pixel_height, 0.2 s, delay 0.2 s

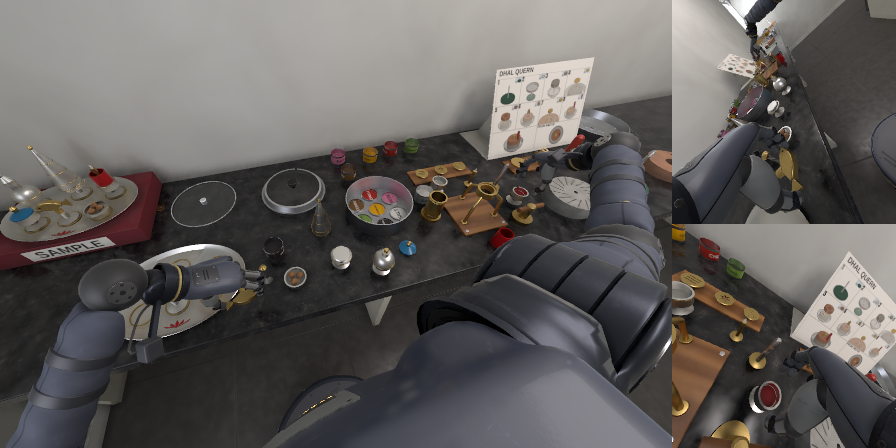R 592 524 570, 0 100 0, -6 0 100, 64, tips 15 7 124, 24 86 125, 6 87 125, -10 40 66, -21 39 59. L -205 514 205, 4 99 11, -88 9 -46, 63, tips 14 -7 125, 24 -85 126, 6 -84 125, -10 -41 58, -21 -40 52. Base. Head -34 52. Camera 605, 0 79 62, 100 0 0

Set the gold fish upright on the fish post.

R527182082500500500501t500500500i500500500m500500500r500500500l499500500 L223292102479478487485t501483499i498511500m500508499r500500500l500500500 B500500500
